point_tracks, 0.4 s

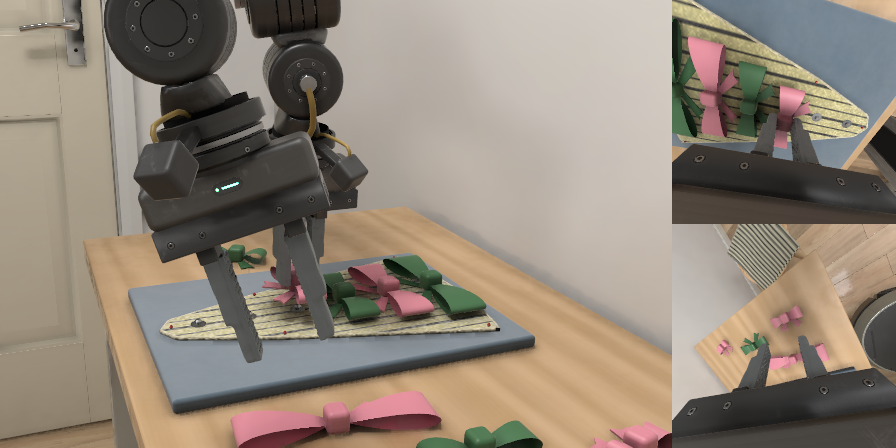R -34 71 525, 31 93 21, -95 31 4, 40. L -41 50 833, -4 93 36, -93 10 -36, 21. Camera 1114, 1 -96 -29
0: (223.2, 159.5, 0.500)
1: (327.2, 314.9, 0.524)
2: (242.6, 342.3, 0.526)
10: (299.0, 161.3, 0.790)
11: (278.5, 272.2, 0.826)
12: (314.7, 267.4, 0.841)

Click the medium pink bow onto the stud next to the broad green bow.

0: (223.2, 159.2, 0.500)
1: (327.1, 314.6, 0.524)
2: (242.6, 342.0, 0.526)
10: (298.1, 174.5, 0.793)
11: (281.8, 283.9, 0.831)
12: (309.9, 280.0, 0.842)
